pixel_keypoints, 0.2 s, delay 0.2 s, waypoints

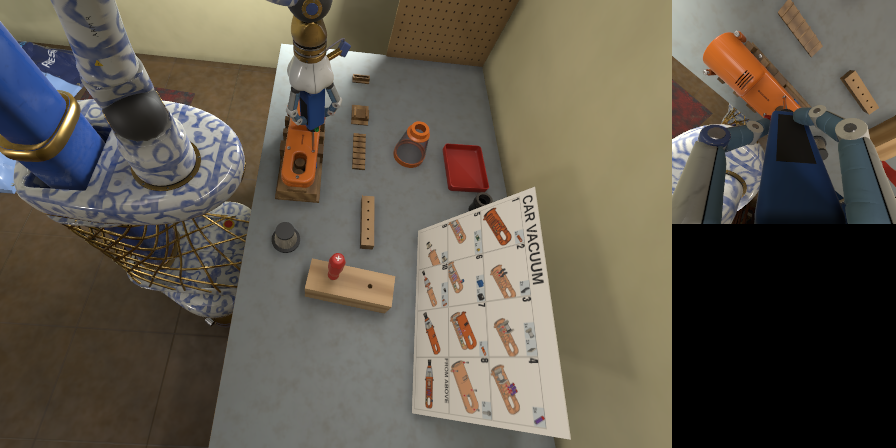R -55 -245 763, -5 44 90, 24 88 -41, 36, tips 0 -24 145, 30 3 144, -20 16 145. Base. Camera 1582, 8 -44 -90

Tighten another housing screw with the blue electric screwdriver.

R472264492470323489479342500t502521489i445499464m536473469 B500500500
